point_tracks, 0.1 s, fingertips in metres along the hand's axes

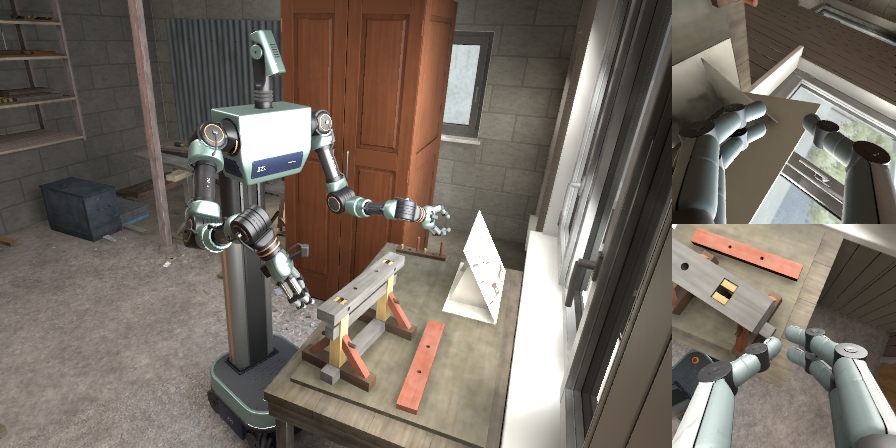R -74 185 1068, 51 79 34, 2 38 -92, 4, tips 0 -11 145, 12 9 146, -12 10 147. L 433 -4 1710, 78 19 60, 14 -98 13, 35, tips 0 27 145, 12 -25 147, -12 -26 147. Base. Camera 915, 3 -92 -40
0: (277.8, 261.3, 1.028)
1: (305.3, 295.7, 1.079)
2: (304.8, 301.0, 1.057)
3 thumb: (0.000, -0.011, 0.145)
4 index: (0.012, 0.009, 0.146)
5 middle: (-0.012, 0.010, 0.147)
10: (424.9, 216.0, 1.638)
11: (445.6, 215.2, 1.713)
12: (444.1, 229.0, 1.706)
13 thumb: (0.000, 0.027, 0.145)
14 index: (0.012, -0.025, 0.147)
15 middle: (-0.012, -0.026, 0.147)
base: (0.000, 0.000, 0.000)

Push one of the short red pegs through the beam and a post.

0: (277.8, 261.3, 1.027)
1: (305.2, 295.7, 1.079)
2: (304.8, 301.0, 1.057)
4 index: (0.012, 0.010, 0.147)
10: (423.4, 215.2, 1.657)
11: (445.7, 211.3, 1.724)
12: (443.9, 225.1, 1.726)
13 thumb: (0.000, 0.027, 0.146)
